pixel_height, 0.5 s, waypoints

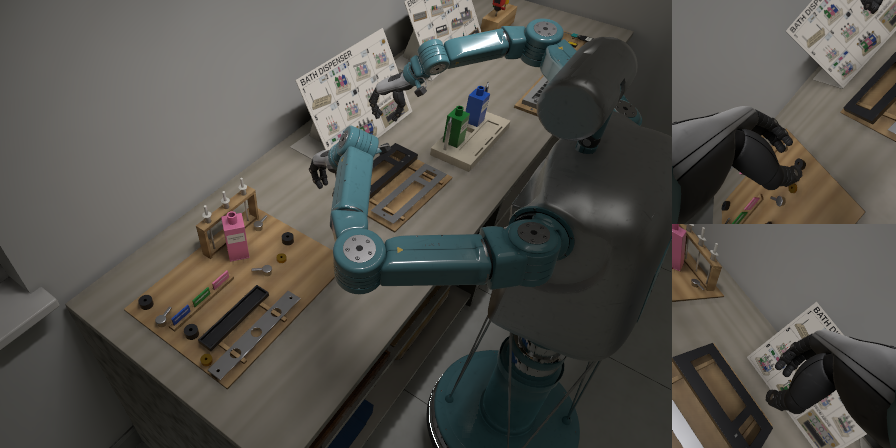R 147 916 1322, 0 100 0, -91 0 42, 32, tips 15 23 124, 24 70 125, 7 70 125. L -12 916 1017, -1 100 0, 68 0 -74, 32, tips 15 -24 124, 24 -71 125, 7 -71 125. Base. Camera 1139, 0 72 70, 100 -1 0

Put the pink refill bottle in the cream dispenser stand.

R385114222500500500501t500501500i500500500m500500500 L327187223500500500500t500500500i500500500m500500500 B527596605
